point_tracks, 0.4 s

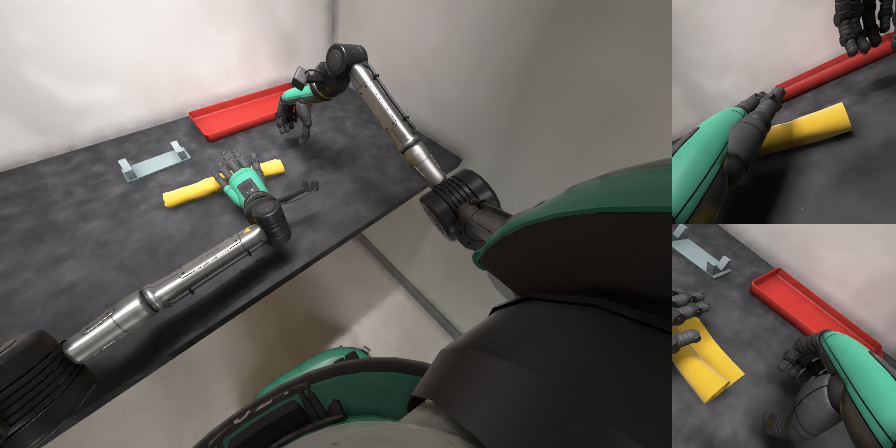R -108 -228 605, -21 65 73, -76 -57 29, 50, tips 15 15 124, 21 79 126, 4 79 125, -13 80 122, -28 82 110. L -200 -88 599, -21 3 98, 59 80 10, 30, tips 56 -104 75, 27 -144 97, 4 -154 102, -18 -145 97, -40 -123 85. Base. Camera 1299, 5 -58 -82
0: (296.4, 81.7, 0.517)
1: (302.1, 139.5, 0.595)
2: (282.6, 126.8, 0.615)
3: (0.015, 0.015, 0.124)
4: (0.021, 0.079, 0.126)
5: (0.004, 0.079, 0.125)
6: (-0.013, 0.080, 0.122)
7: (-0.028, 0.082, 0.110)
10: (248.2, 177.7, 0.481)
11: (261.4, 196.1, 0.601)
12: (249.1, 179.8, 0.596)
13: (0.056, -0.104, 0.075)
14: (0.027, -0.144, 0.097)
15: (0.004, -0.154, 0.102)
16: (-0.018, -0.145, 0.097)
17: (-0.040, -0.123, 0.085)
base: (0.000, 0.000, 0.000)

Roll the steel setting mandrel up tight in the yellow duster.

0: (296.4, 81.8, 0.518)
1: (302.2, 139.5, 0.595)
2: (282.6, 126.8, 0.616)
7: (-0.027, 0.082, 0.109)
10: (246.9, 180.9, 0.510)
11: (259.8, 197.7, 0.629)
12: (248.1, 182.3, 0.624)
13: (0.055, -0.104, 0.075)
16: (-0.017, -0.145, 0.098)
17: (-0.040, -0.123, 0.086)
